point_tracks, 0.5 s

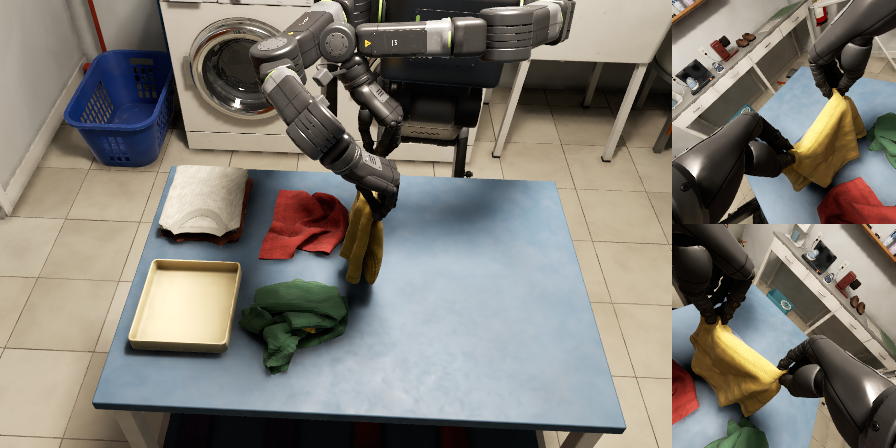R 67 -37 1128, -2 66 75, 99 -10 11, 0, tips 12 49 122, 23 59 127, 3 51 127, -12 47 122, -27 49 109. L 77 -141 1226, -8 78 62, -90 -32 29, 0, tips 18 -40 125, 22 -55 127, 5 -52 125, -13 -47 121, -28 -49 109. Base. Camera 1034, 2 -69 -73
0: (376.2, 153.1, 1.038)
1: (366.4, 203.2, 1.127)
2: (377.2, 202.1, 1.129)
3: (0.012, 0.049, 0.122)
4: (0.023, 0.059, 0.127)
5: (0.003, 0.051, 0.127)
6: (-0.012, 0.047, 0.122)
7: (-0.027, 0.049, 0.109)
10: (381.6, 95.9, 1.152)
11: (369.3, 149.8, 1.229)
12: (378.6, 152.8, 1.223)
13: (0.018, -0.040, 0.125)
14: (0.022, -0.055, 0.127)
15: (0.005, -0.052, 0.125)
16: (-0.013, -0.047, 0.121)
17: (-0.028, -0.049, 0.109)
base: (0.000, 0.000, 0.000)

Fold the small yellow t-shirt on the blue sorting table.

0: (376.2, 153.3, 1.039)
1: (366.3, 203.5, 1.127)
2: (377.1, 202.2, 1.130)
3: (0.022, 0.088, 0.096)
4: (0.019, 0.029, 0.112)
5: (0.005, 0.034, 0.118)
10: (380.5, 96.1, 1.152)
11: (367.8, 149.8, 1.230)
12: (377.2, 152.7, 1.224)
13: (0.022, -0.085, 0.095)
14: (0.018, -0.022, 0.109)
15: (0.005, -0.041, 0.118)
16: (-0.013, -0.046, 0.121)
